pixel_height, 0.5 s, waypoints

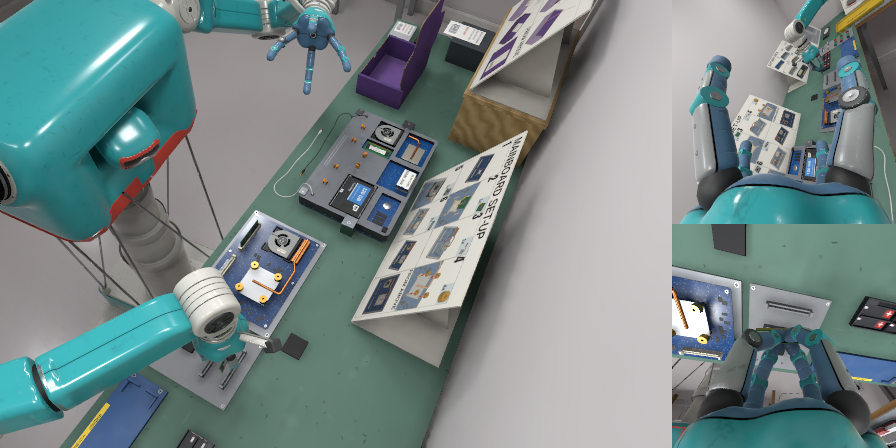R -127 774 235, 0 100 0, -87 0 -49, 1, tips 0 -6 122, 7 0 122, 0 8 123, -8 0 122. L -9 551 727, -7 7 -100, -100 -5 7, 126, tips 0 73 123, 73 0 123, 0 -73 123, -73 0 123. Base. Camera 866, 6 84 54, 100 -8 0

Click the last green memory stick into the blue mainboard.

R223313102500398500499t500527478i466501468m500462462r536500465 L308060315
